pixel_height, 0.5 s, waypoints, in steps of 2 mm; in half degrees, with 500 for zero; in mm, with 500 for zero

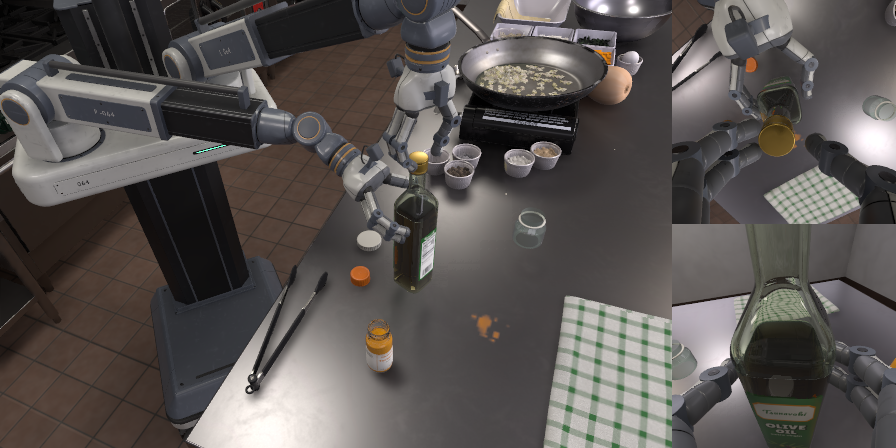R 91 606 659, 71 38 -60, -64 -1 -77, 70, tips 0 -44 145, 12 43 146, -12 43 146. L 100 468 657, 0 100 -1, 88 0 48, 37, tips 0 27 145, 12 -27 146, -12 -26 146. Camera 1664, -5 68 73, 100 7 0

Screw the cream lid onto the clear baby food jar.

R391200537493493511512t500495500i500506500m500506500 L426130611484452490516t500509500i500493500m500492500
